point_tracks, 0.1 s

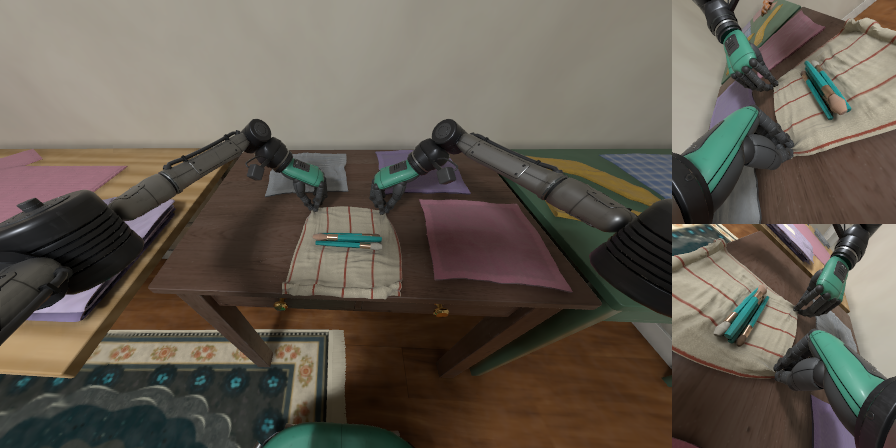R 127 -40 594, 0 69 72, -99 -10 10, 0, tips 14 40 125, 22 50 126, 3 50 126, -12 47 122, -28 49 110. L -59 -49 609, 7 70 71, -100 6 4, 0, tips 14 -38 125, 21 -50 126, 3 -48 126, -12 -47 122, -28 -49 109. Base. Head 3 32. Camera 1197, -3 -70 -71
0: (391.1, 168.5, 0.507)
1: (386.6, 208.1, 0.593)
2: (379.0, 207.4, 0.595)
3: (0.014, 0.040, 0.125)
4: (0.022, 0.050, 0.126)
5: (0.003, 0.050, 0.126)
6: (-0.012, 0.047, 0.122)
7: (-0.028, 0.049, 0.110)
10: (306.0, 166.4, 0.523)
11: (309.6, 205.3, 0.609)
12: (316.9, 204.8, 0.608)
13: (0.014, -0.038, 0.125)
14: (0.021, -0.050, 0.126)
15: (0.003, -0.048, 0.126)
16: (-0.012, -0.047, 0.122)
17: (-0.028, -0.049, 0.109)
base: (0.000, 0.000, 0.000)
head: (0.052, 0.557)

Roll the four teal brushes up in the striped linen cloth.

0: (392.1, 167.6, 0.505)
1: (387.5, 207.5, 0.591)
2: (379.9, 206.7, 0.593)
3: (0.016, 0.056, 0.120)
4: (0.020, 0.042, 0.123)
5: (0.004, 0.047, 0.124)
10: (304.8, 165.4, 0.522)
11: (308.6, 204.6, 0.608)
12: (315.9, 204.1, 0.607)
13: (0.016, -0.053, 0.120)
14: (0.020, -0.043, 0.123)
15: (0.004, -0.044, 0.124)
16: (-0.012, -0.048, 0.122)
